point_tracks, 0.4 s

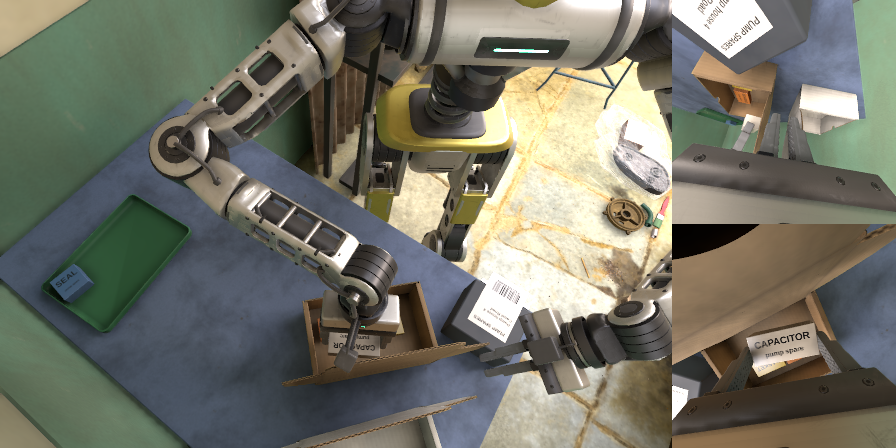R 31 192 661, -4 61 79, -100 -7 0, 86. L 248 224 630, -72 42 56, 18 89 -43, 12. Base. Camera 802, 3 -44 -90
0: (360.2, 305.5, 0.566)
1: (385.0, 340.0, 0.661)
2: (322.1, 335.2, 0.661)
10: (569.0, 345.1, 0.563)
11: (493.9, 374.0, 0.623)
12: (486.8, 352.9, 0.637)
base: (0.000, 0.000, 0.000)

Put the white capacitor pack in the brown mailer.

0: (400.2, 308.3, 0.569)
1: (421.0, 334.8, 0.669)
2: (360.4, 344.7, 0.659)
10: (569.2, 344.9, 0.563)
11: (494.1, 373.9, 0.623)
12: (487.0, 352.8, 0.637)
